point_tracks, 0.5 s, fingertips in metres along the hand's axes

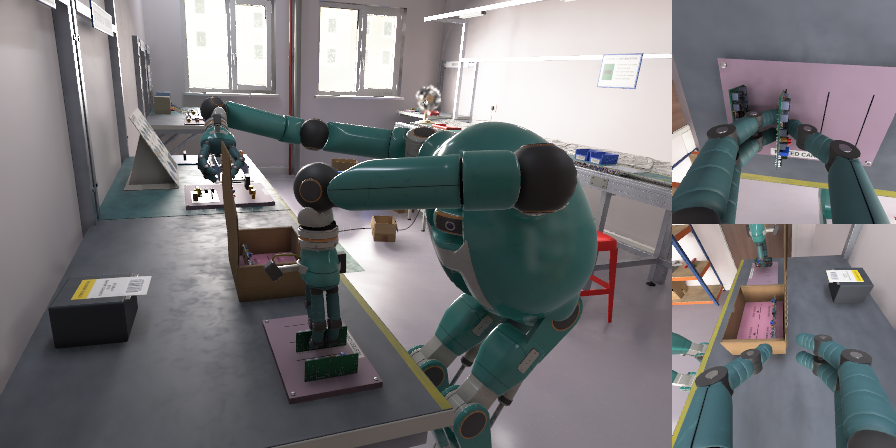R -278 -124 1145, 24 79 -56, -95 6 -32, 26, tips 0 -22 145, 12 21 146, -12 21 146. L -26 175 731, 0 97 22, -31 -21 93, 6, tips 0 11 145, 12 -12 146, -12 -12 146. Base. Camera 440, 4 -95 -31
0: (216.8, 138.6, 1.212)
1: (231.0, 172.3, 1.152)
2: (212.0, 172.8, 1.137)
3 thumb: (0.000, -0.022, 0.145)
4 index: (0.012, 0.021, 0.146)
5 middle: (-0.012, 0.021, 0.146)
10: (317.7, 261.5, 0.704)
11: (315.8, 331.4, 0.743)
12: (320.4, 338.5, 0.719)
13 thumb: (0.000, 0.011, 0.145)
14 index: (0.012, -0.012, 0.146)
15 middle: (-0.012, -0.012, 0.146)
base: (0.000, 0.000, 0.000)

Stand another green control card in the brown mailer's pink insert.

0: (216.9, 138.6, 1.212)
1: (231.1, 172.3, 1.152)
2: (211.9, 172.7, 1.138)
10: (309.4, 214.1, 0.756)
11: (307.7, 281.0, 0.797)
12: (306.2, 285.5, 0.777)
13 thumb: (0.000, -0.001, 0.139)
14 index: (0.012, -0.004, 0.143)
15 middle: (-0.012, -0.003, 0.143)
